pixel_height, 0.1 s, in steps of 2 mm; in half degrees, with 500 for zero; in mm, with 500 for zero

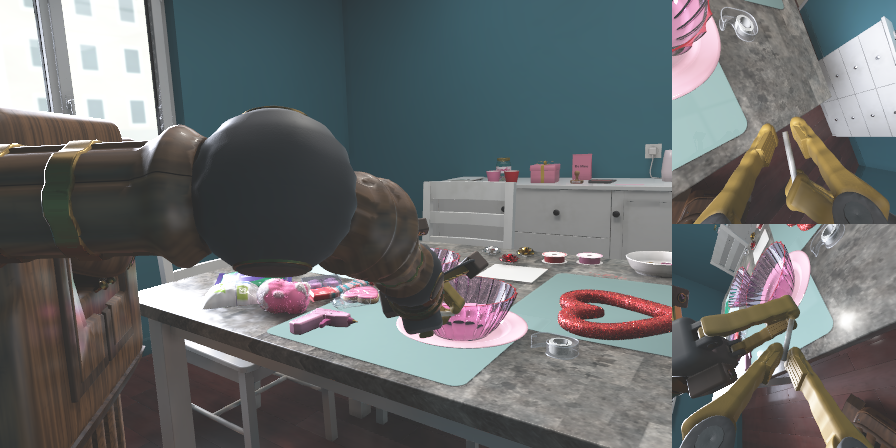R 112 254 716, 20 52 83, 12 83 -54, 5. L 156 260 752, 70 67 -24, 45 -68 -58, 18. Camera 1152, -1 16 99, 100 5 0

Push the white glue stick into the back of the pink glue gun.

R422313449500500500495 L446297450502499501532
